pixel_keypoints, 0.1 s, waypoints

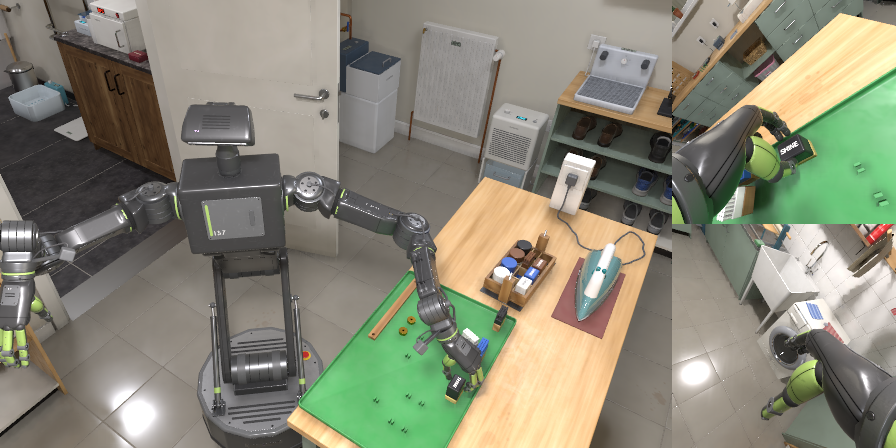R -632 243 1121, -1 77 64, -4 64 -77, 96, tips 15 -12 123, 21 106 124, 4 106 125, -13 107 122, -28 104 102. L 316 404 1372, 0 77 64, -83 -36 42, 37, tips 15 -21 124, 24 -73 125, 6 -73 125, -10 -40 66, -22 -39 60. Base. Camera 1256, 0 -77 -64

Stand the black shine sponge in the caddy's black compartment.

R179612500213638500187703500t500500500 L628692504612728502629741505t500497500i500507500m500505500r500500499l501500500 B500500500
